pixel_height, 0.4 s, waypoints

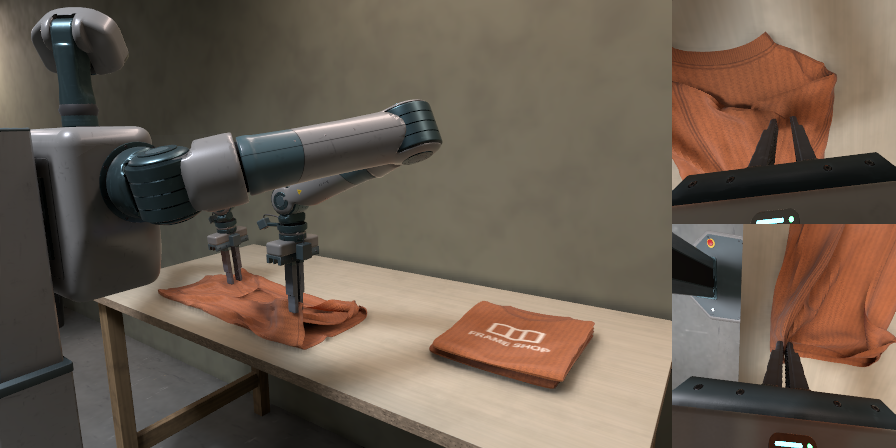R -107 410 1089, 0 100 0, 63 0 77, 5. L -352 478 1542, 6 100 8, 64 -10 77, 24. Base. Camera 503, -1 19 98, 100 3 0

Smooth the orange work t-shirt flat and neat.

R295305093501500500502 L240269050497503502497 B500500500
